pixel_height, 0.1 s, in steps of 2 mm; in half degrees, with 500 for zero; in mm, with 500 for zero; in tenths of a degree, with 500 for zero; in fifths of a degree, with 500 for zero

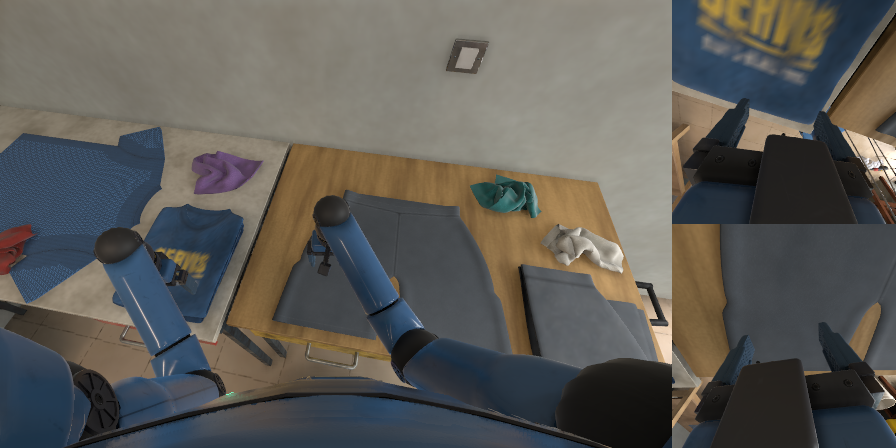R -10 740 360, 0 100 0, 100 0 0, 94. L -417 734 278, 0 100 1, 100 0 1, 94. Base. Head 0 57. Camera 1635, 0 84 54, 100 0 0

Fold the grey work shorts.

R330261447500501500494 L172281454504493500500 B500500500 E500500
